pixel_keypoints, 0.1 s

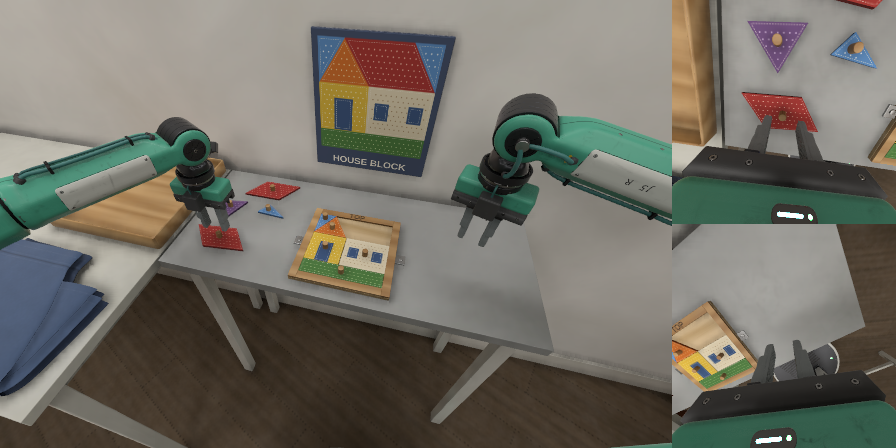R 248 19 557, -1 70 72, 83 40 -38, 27. L -275 -2 704, -1 70 71, 97 17 -16, 36. Base. Camera 556, 0 -70 -72

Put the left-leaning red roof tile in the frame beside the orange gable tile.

R688447474644518478672534477 L363435500 B500500500
